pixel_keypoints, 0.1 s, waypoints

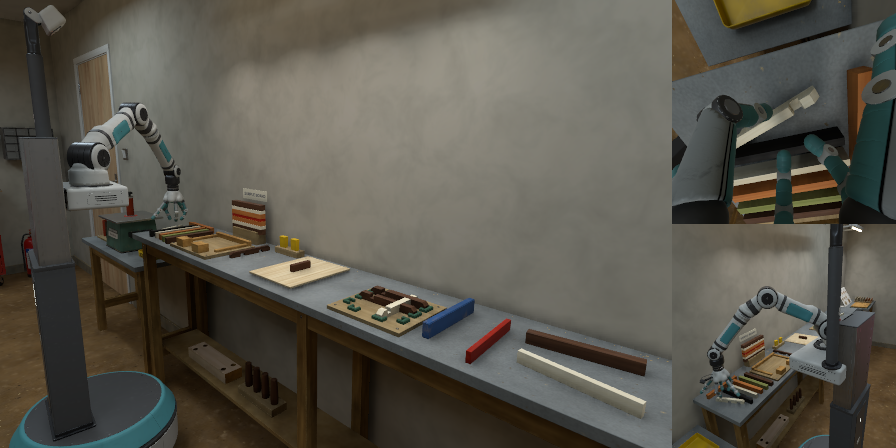R -873 -32 2241, -2 98 19, 92 9 -38, 50, tips 0 -34 147, 112 -37 129, 19 26 146, -19 27 146, -113 -37 129. Base. Camera 484, 1 -98 -19

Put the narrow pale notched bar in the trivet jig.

R338459501335491499343492502t500505500i500500500m497496500r503496500l500500500 B500500500
